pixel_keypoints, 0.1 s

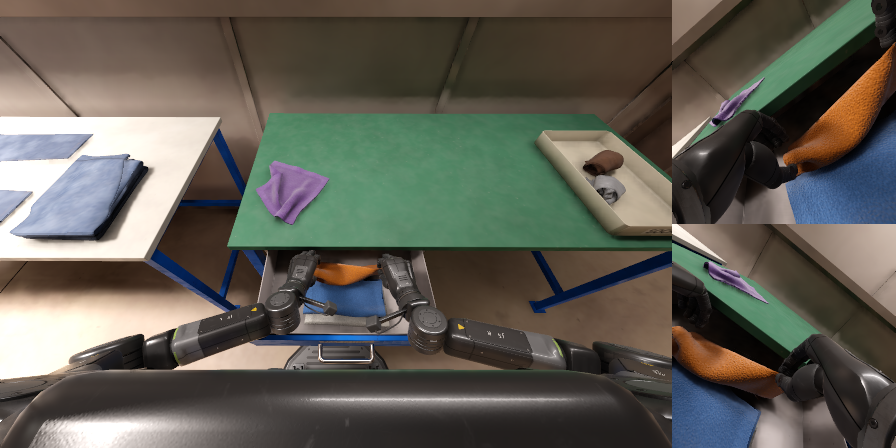R 130 135 649, -12 13 98, -12 -99 12, 0, tips 17 44 122, 16 60 126, 4 57 125, -12 51 122, -27 53 110. L -66 147 708, 12 26 96, -12 96 -24, 36, tips 15 -22 124, 21 -73 125, 4 -72 125, -13 -73 122, -28 -75 110. Base. Head 0 54. Camera 1415, 0 -57 -82

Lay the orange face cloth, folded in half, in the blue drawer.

R560573500544575499543561501t503525487i504479491m500491495r500500500l500500500 L469564511477584507480552511t500500500i500500500m500500500r500500500l500500500 B500500500
